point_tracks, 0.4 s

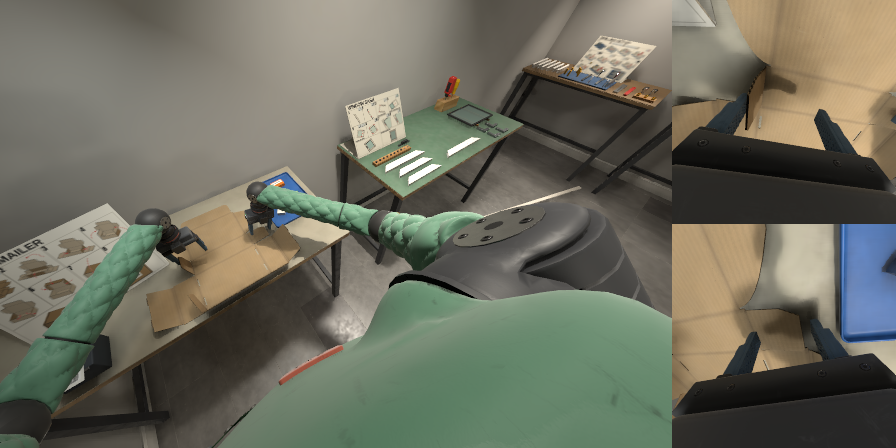R -341 24 1014, -20 69 70, 79 -31 53, 71. L -565 119 875, 6 60 80, 81 -50 31, 92. Base. Camera 845, 1 -61 -79
0: (258.5, 208.7, 0.930)
1: (249.6, 231.5, 0.990)
2: (269.1, 225.1, 1.038)
10: (170.7, 236.5, 0.779)
11: (204.6, 245.8, 0.892)
12: (175.7, 261.2, 0.857)
base: (0.000, 0.000, 0.000)

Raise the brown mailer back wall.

0: (262.4, 209.7, 0.941)
1: (257.4, 230.1, 1.013)
2: (268.0, 226.6, 1.040)
10: (164.8, 236.9, 0.788)
11: (189.1, 254.5, 0.880)
12: (179.3, 259.4, 0.867)
